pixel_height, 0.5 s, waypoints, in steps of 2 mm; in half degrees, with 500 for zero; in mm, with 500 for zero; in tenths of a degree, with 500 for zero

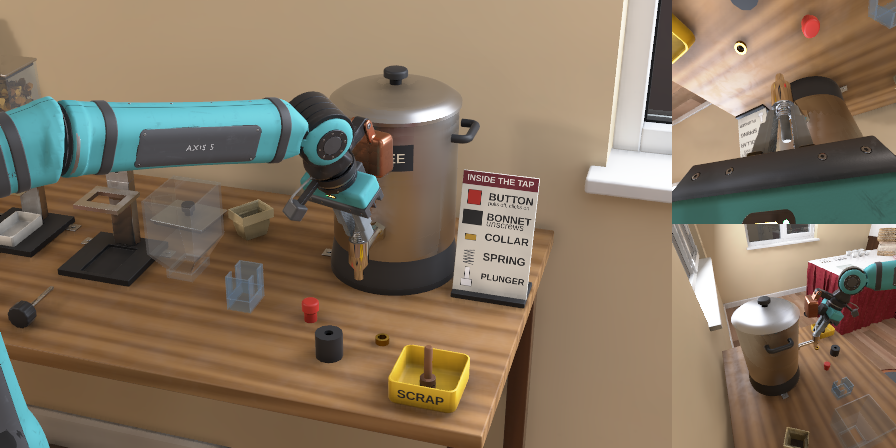R 21 764 1472, 26 89 36, -81 0 58, 19. Base. Camera 1731, -1 46 89, 100 2 0

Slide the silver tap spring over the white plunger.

R358229483501500499514 B500500500
